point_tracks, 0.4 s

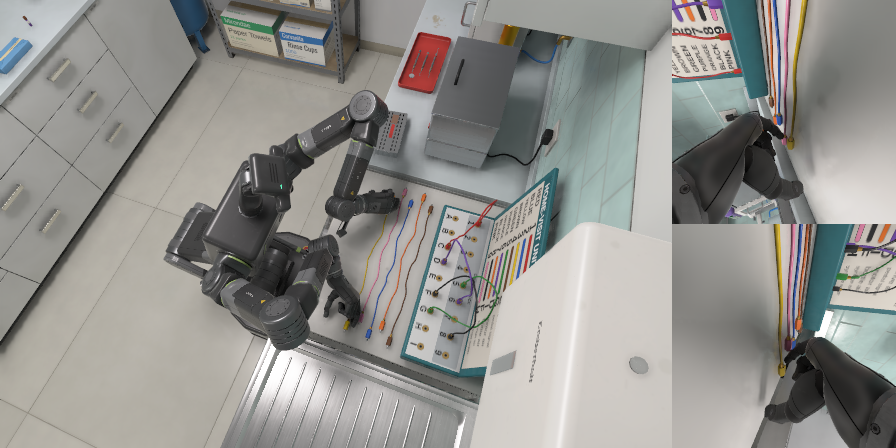R 13 284 1202, -27 94 21, 94 30 -16, 48, tips 15 4 124, 15 90 125, 7 43 74, -10 40 67, -21 39 60. L 166 -93 1359, 30 -47 83, -93 -32 16, 48, tips 15 -3 124, 15 -90 125, 6 -43 74, -10 -40 66, -21 -39 59. Base. Camera 1222, -7 -43 -90
0: (350.4, 281.0, 1.177)
1: (328.7, 313.5, 1.208)
2: (350.1, 321.2, 1.197)
3: (0.015, 0.004, 0.124)
4: (0.015, 0.090, 0.125)
5: (0.007, 0.043, 0.074)
6: (-0.010, 0.040, 0.067)
7: (-0.021, 0.039, 0.060)
10: (376.1, 211.2, 1.260)
11: (374.2, 192.5, 1.365)
12: (393.4, 198.7, 1.354)
13: (0.015, -0.003, 0.124)
14: (0.015, -0.090, 0.125)
15: (0.006, -0.043, 0.074)
16: (-0.010, -0.040, 0.066)
17: (-0.021, -0.039, 0.059)
base: (0.000, 0.000, 0.000)

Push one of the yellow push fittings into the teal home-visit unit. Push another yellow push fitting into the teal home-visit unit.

0: (344.8, 279.5, 1.182)
1: (323.3, 311.9, 1.213)
2: (344.5, 319.6, 1.202)
5: (0.006, 0.043, 0.074)
10: (373.0, 212.2, 1.272)
11: (371.4, 193.6, 1.377)
12: (390.4, 199.8, 1.366)
13: (0.015, -0.004, 0.124)
16: (-0.010, -0.041, 0.066)
17: (-0.021, -0.040, 0.059)
